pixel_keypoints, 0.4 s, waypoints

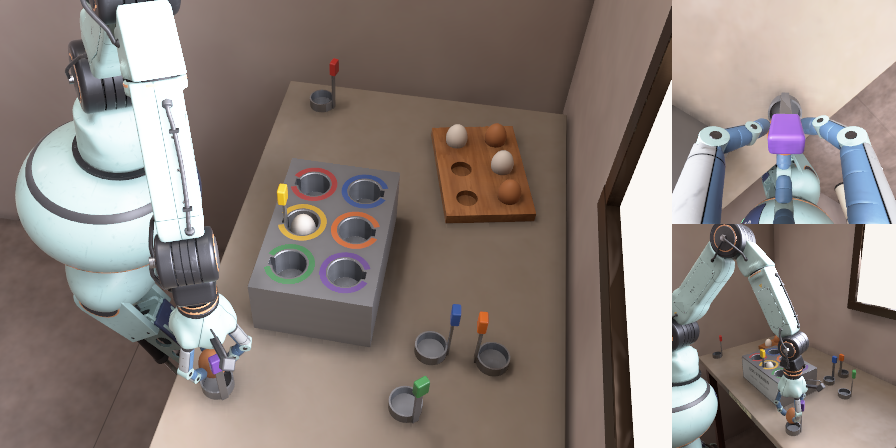R -191 206 1169, 0 65 76, -100 0 1, 36, tips 0 -26 146, 24 13 146, -21 12 146. Base. Camera 1088, -1 -66 -75

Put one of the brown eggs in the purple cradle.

R368652522391715520365715520t501509497i489493495m509496496 B500500500
